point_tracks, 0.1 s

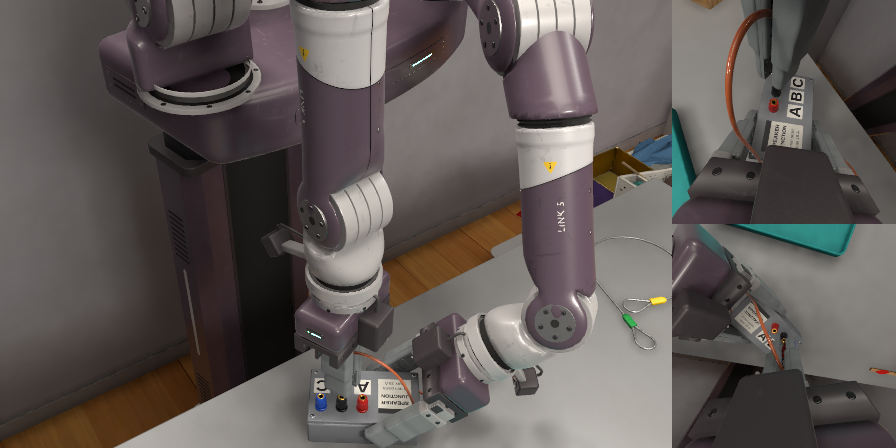R 7 157 777, 0 78 63, -54 53 -65, 7. L 50 195 830, -74 50 45, 5 -63 77, 74. Camera 1527, 0 -77 -64
0: (342.7, 291.7, 0.701)
1: (348.7, 367.3, 0.786)
2: (334.7, 384.8, 0.768)
10: (470.7, 355.5, 0.776)
11: (380.6, 368.2, 0.866)
12: (380.5, 437.9, 0.794)

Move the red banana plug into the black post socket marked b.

0: (344.9, 294.6, 0.702)
1: (348.9, 372.0, 0.784)
2: (338.5, 385.0, 0.771)
10: (468.9, 359.4, 0.782)
11: (379.4, 374.6, 0.869)
12: (379.1, 436.7, 0.804)
